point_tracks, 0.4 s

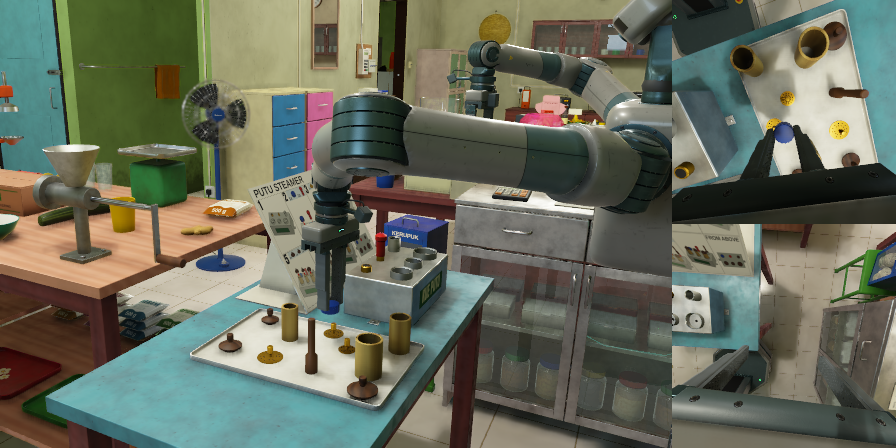R 393 -204 1654, -1 97 26, 53 -21 82, 128. L -11 154 1193, -2 97 26, -60 20 -78, 35. Base. Camera 550, 2 -96 -26
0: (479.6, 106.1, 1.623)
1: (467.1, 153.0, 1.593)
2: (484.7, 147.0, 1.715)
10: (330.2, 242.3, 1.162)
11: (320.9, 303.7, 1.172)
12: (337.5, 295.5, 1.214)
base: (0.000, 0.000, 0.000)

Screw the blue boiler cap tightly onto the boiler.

0: (479.7, 106.1, 1.623)
1: (467.1, 153.0, 1.593)
2: (484.7, 147.0, 1.715)
10: (350.1, 211.3, 1.227)
11: (351.0, 269.8, 1.236)
12: (346.9, 262.9, 1.279)
base: (0.000, 0.000, 0.001)
